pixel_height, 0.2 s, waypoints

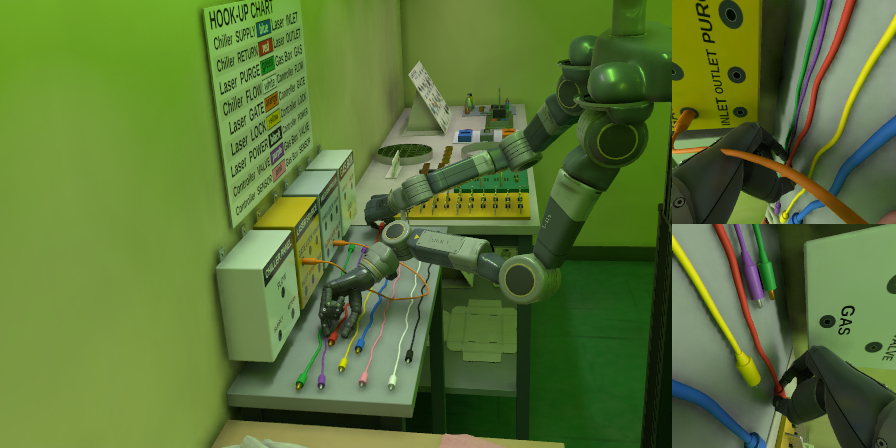R 74 713 1923, 10 70 70, -98 -6 20, 4, tips 14 33 124, 16 58 125, 6 45 62, -10 43 56, -22 42 51. L -54 716 1324, -20 70 -68, 97 6 -22, 10, tips 15 -29 124, 15 -65 125, 6 -43 74, -10 -40 67, -21 -39 60. Base. Camera 730, -3 34 94, 100 8 0

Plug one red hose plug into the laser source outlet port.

R380225016500500500496t502511497i501490497m500500501r500500500l500500500 L334333012500500500501t500500501i500500500m500500500r500500500l500500500 B500500500
